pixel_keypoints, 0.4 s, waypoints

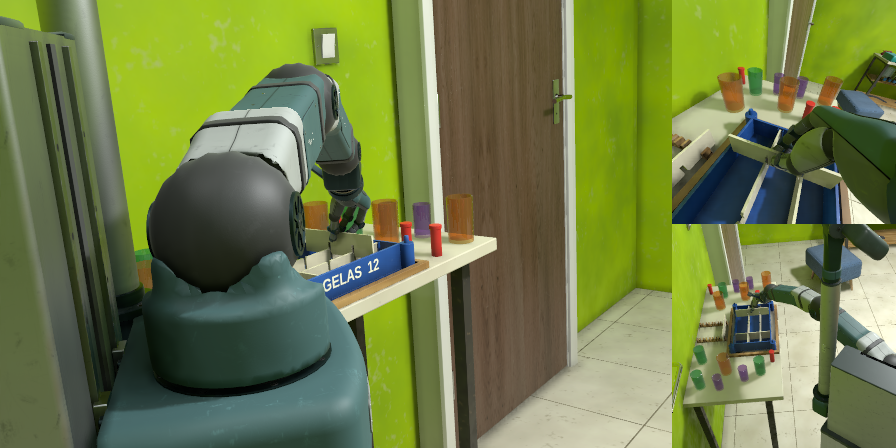R 2 20 1402, -34 80 50, 69 -15 71, 0, tips 15 40 125, 21 54 125, 4 55 125. Base. Camera 411, -8 -97 -22

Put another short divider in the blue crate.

R522448500496524501504521501t500510497i499493498m500496498 B500500500
